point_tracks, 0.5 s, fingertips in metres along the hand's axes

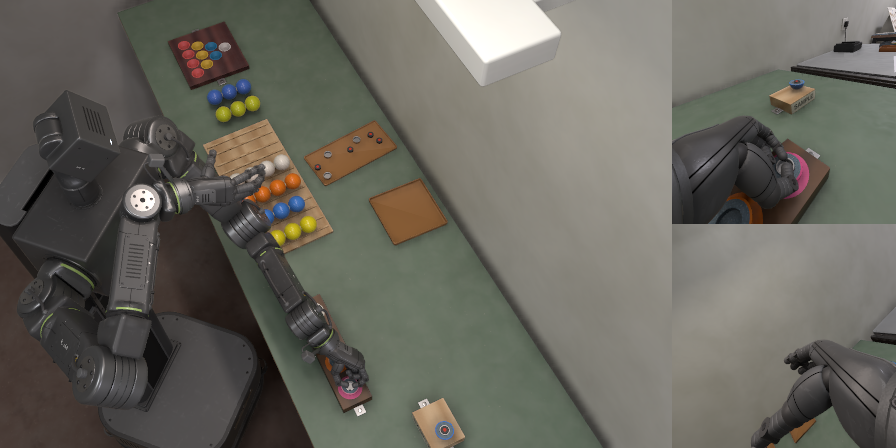R -185 -115 1422, 36 -62 70, 93 32 -19, 81, tips 13 -10 103, 18 89 104, 3 90 105, -11 90 102, -24 88 86. L 33 375 1758, 2 90 43, -100 1 3, 0, tips 15 -30 90, 16 -48 92, 5 -36 62, -8 -34 55, -18 -33 50. Base. Camera 1729, -3 -52 -85
0: (204.7, 200.0, 1.339)
1: (211.2, 152.8, 1.432)
2: (260.1, 169.5, 1.413)
3 thumb: (0.013, -0.010, 0.103)
4 index: (0.018, 0.089, 0.104)
5 middle: (0.003, 0.090, 0.105)
6 ring: (-0.011, 0.090, 0.102)
7 little: (-0.024, 0.088, 0.086)
10: (348.7, 342.6, 1.707)
11: (345.2, 386.4, 1.758)
12: (353.9, 386.3, 1.758)
13 thumb: (0.015, -0.030, 0.090)
14 index: (0.016, -0.048, 0.092)
15 middle: (0.005, -0.036, 0.062)
16 ring: (-0.008, -0.034, 0.055)
17 little: (-0.018, -0.033, 0.050)
base: (0.000, 0.000, 0.000)

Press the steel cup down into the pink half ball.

0: (205.2, 200.1, 1.339)
1: (211.7, 152.9, 1.432)
2: (260.6, 169.6, 1.413)
10: (348.8, 345.4, 1.720)
11: (345.2, 388.7, 1.772)
12: (353.8, 388.6, 1.772)
13 thumb: (0.014, -0.031, 0.090)
14 index: (0.015, -0.049, 0.092)
15 middle: (0.005, -0.036, 0.063)
17 little: (-0.018, -0.032, 0.050)
